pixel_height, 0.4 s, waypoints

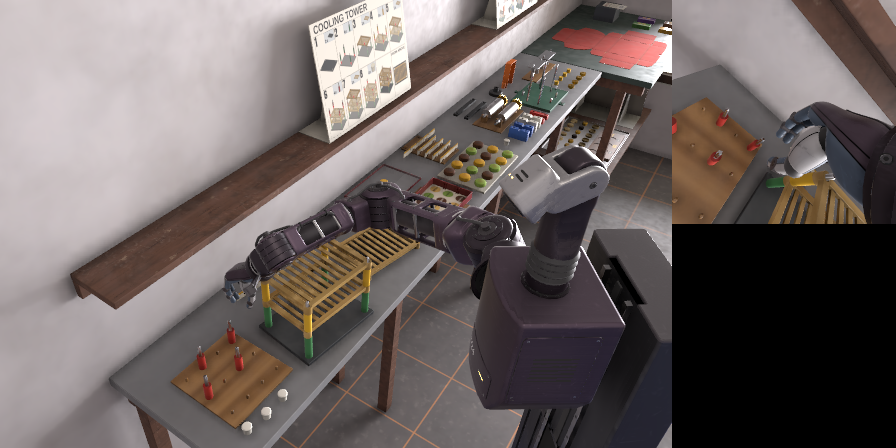R -200 920 912, 0 100 -1, -84 0 54, 28, tips 13 19 104, 20 59 105, 5 60 105, -8 34 55, -17 33 50. Base. Camera 1090, 0 61 79, 100 -1 0

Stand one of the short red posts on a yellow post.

R226312106500521500500t500500500i501500500m500500500l499500499
